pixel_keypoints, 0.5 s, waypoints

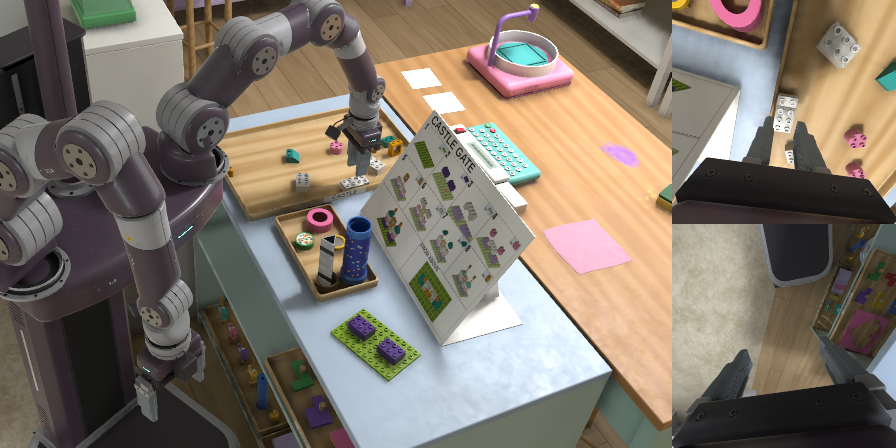R -269 277 1408, -8 73 68, 61 -50 61, 94. L 51 -137 2001, -8 73 68, -47 -63 62, 30. Base. Camera 1325, 7 -73 -68

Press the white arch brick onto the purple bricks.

R333679500 L523369513 B500500500
